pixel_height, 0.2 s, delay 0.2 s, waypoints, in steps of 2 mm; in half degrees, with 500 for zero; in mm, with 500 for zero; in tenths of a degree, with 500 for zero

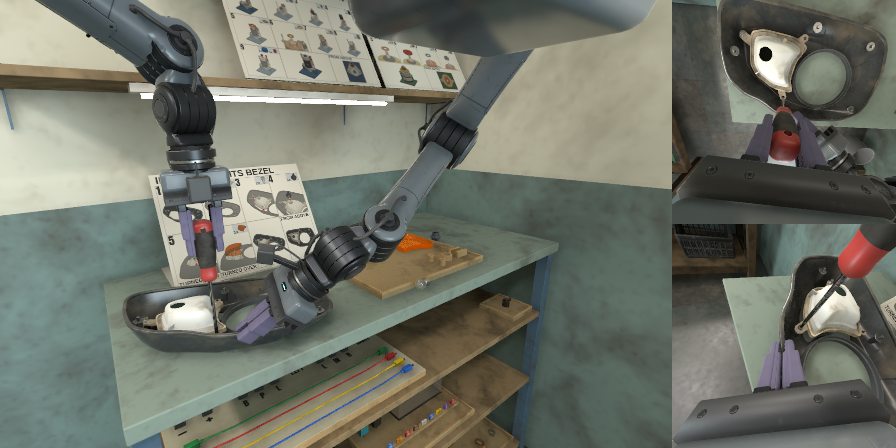R -153 321 508, -76 65 0, -33 -39 86, 6. L -215 175 530, 1 100 1, 88 -2 47, 32. Base. Camera 1217, -1 26 96, 100 2 0

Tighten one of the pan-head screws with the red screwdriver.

R246331448501499500494 L205245519502600499468 B500500500
